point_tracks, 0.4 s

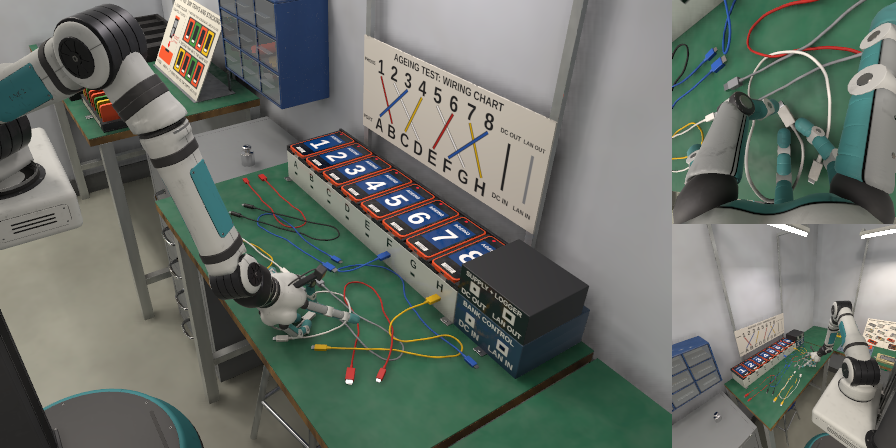R -61 176 1223, 42 35 84, -49 86 -11, 30, tips 0 -23 146, 111 -36 131, 14 18 146, -14 19 146, -112 -37 129. Base. Camera 861, -1 -82 -57
0: (274.3, 295.7, 1.122)
1: (310.7, 299.7, 1.225)
2: (298.3, 321.6, 1.220)
3: (0.000, -0.023, 0.146)
4: (0.111, -0.036, 0.131)
5: (0.014, 0.018, 0.146)
6: (-0.014, 0.019, 0.146)
7: (-0.112, -0.037, 0.129)
base: (0.000, 0.000, 0.000)

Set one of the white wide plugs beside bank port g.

0: (273.2, 298.0, 1.123)
1: (308.9, 303.3, 1.226)
2: (298.0, 322.3, 1.221)
3: (0.000, -0.018, 0.144)
4: (0.111, -0.036, 0.130)
5: (0.010, 0.015, 0.145)
6: (-0.011, 0.016, 0.144)
7: (-0.110, -0.035, 0.132)
